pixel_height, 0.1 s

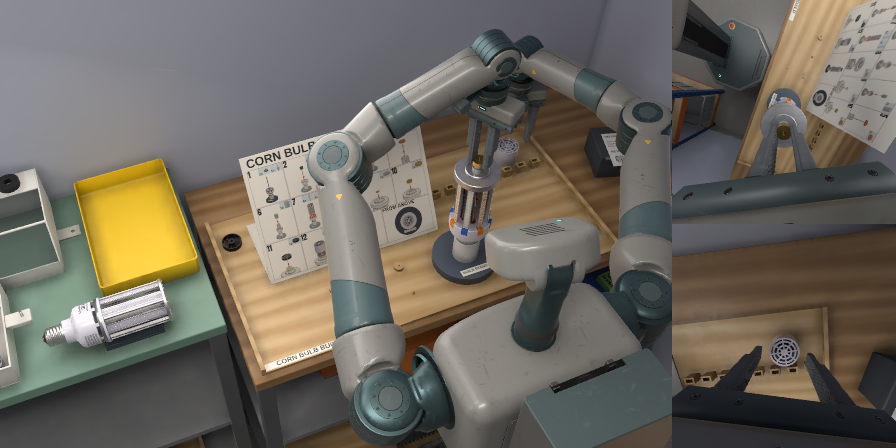R 403 1387 1477, 0 100 0, 99 0 12, 81. L 264 1135 1150, 1 100 1, -79 0 62, 23. Base. Camera 1468, -2 76 65, 100 2 0

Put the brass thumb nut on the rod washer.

R508137080 L479158333500487501489 B500500500
